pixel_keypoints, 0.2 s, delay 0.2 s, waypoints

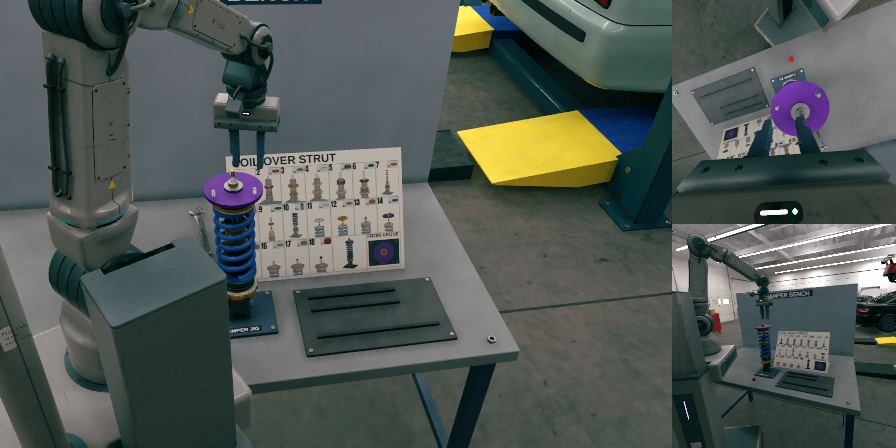R -161 -117 1165, -6 81 59, -100 -7 -1, 33. Base. Camera 1053, 6 -79 -62

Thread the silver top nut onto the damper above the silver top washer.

R467352523473448507449435522 B500500500
